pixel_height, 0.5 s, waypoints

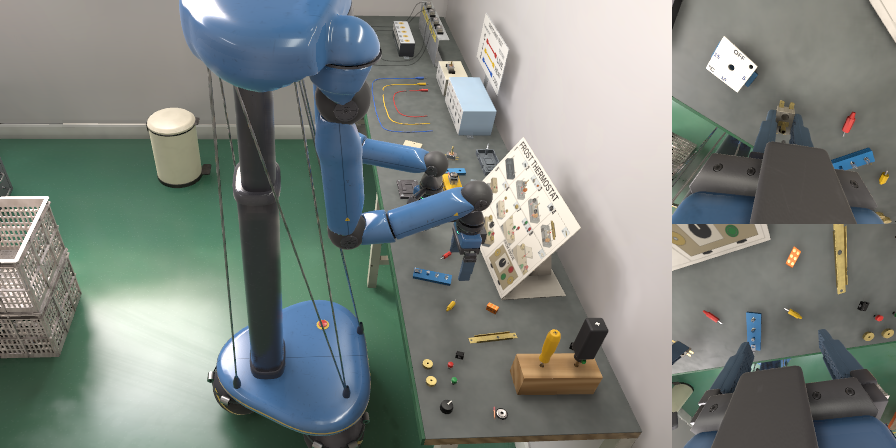R 370 1093 1098, 0 100 0, 6 0 -100, 94. L 322 1198 1372, 0 100 0, 58 0 -81, 23. Base. Camera 1246, 3 66 75, 100 -4 0

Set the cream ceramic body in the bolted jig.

R459261155 L419187098500443500477 B500500500
